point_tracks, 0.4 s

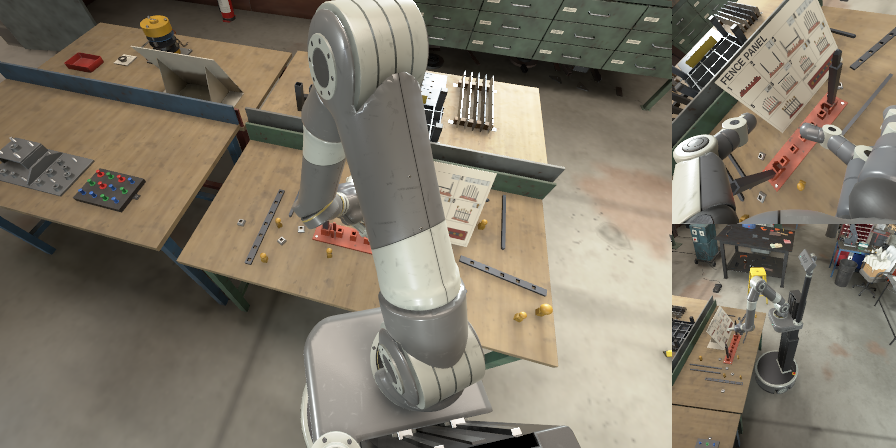R 105 -67 908, 55 -10 83, 39 91 -15, 57, tips 0 -50 175, 30 124 157, 0 30 160, -30 124 157. Base. Head -10 58. Camera 1051, 0 -53 -85
0: (349.8, 202.4, 0.809)
1: (364.9, 189.3, 0.914)
2: (375.4, 212.3, 0.903)
3: (0.000, -0.050, 0.175)
4: (0.030, 0.124, 0.157)
5: (0.000, 0.030, 0.160)
6: (-0.030, 0.124, 0.157)
base: (0.000, 0.000, 0.000)
head: (-0.176, 1.014)

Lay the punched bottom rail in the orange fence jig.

0: (398.8, 195.3, 0.802)
1: (408.3, 194.8, 0.913)
2: (412.3, 212.6, 0.900)
3: (0.000, -0.031, 0.158)
5: (0.000, 0.028, 0.160)
6: (-0.030, 0.125, 0.157)
